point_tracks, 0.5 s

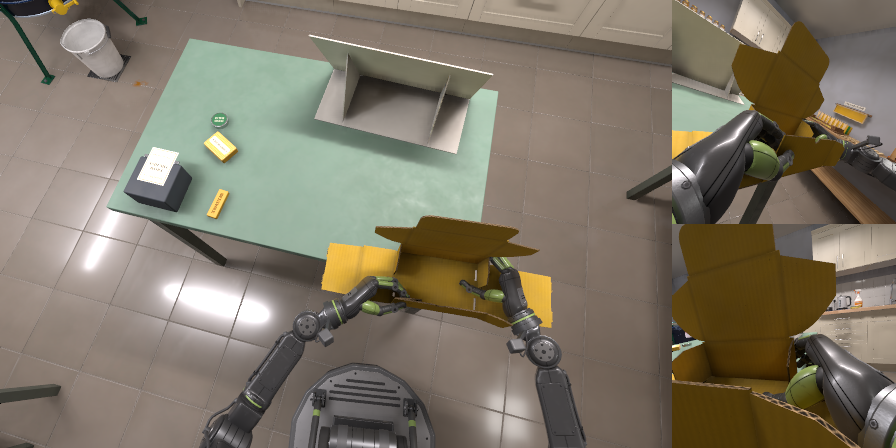R 329 111 884, -65 -32 69, 25 -95 -21, 69, tips 26 11 125, 20 97 125, 4 91 125, -12 89 122, -27 89 109. L 152 179 839, 96 25 16, -26 96 7, 1, tips 19 -42 121, 20 -60 124, 4 -55 122, -13 -59 121, -28 -60 109. Base. Camera 909, -4 -34 -94
0: (521.0, 291.0, 0.802)
1: (465.4, 285.4, 0.893)
2: (477.3, 251.7, 0.875)
3: (0.026, 0.011, 0.125)
4: (0.020, 0.097, 0.125)
5: (0.004, 0.091, 0.125)
6: (-0.012, 0.089, 0.122)
7: (-0.027, 0.089, 0.109)
10: (351.5, 289.4, 0.821)
11: (399.9, 305.1, 0.840)
12: (402.4, 296.5, 0.839)
13: (0.019, -0.042, 0.121)
14: (0.020, -0.060, 0.124)
15: (0.004, -0.055, 0.122)
16: (-0.013, -0.059, 0.121)
17: (-0.028, -0.060, 0.109)
base: (0.000, 0.000, 0.000)

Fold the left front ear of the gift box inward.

0: (516.4, 292.3, 0.809)
1: (461.7, 288.0, 0.904)
2: (474.5, 251.4, 0.882)
3: (0.015, 0.001, 0.125)
4: (0.020, 0.094, 0.126)
5: (0.004, 0.093, 0.125)
7: (-0.027, 0.090, 0.109)
10: (355.1, 290.5, 0.822)
11: (403.2, 306.5, 0.842)
12: (405.7, 298.3, 0.840)
13: (0.015, -0.044, 0.120)
14: (0.021, -0.056, 0.123)
15: (0.004, -0.059, 0.124)
16: (-0.013, -0.058, 0.122)
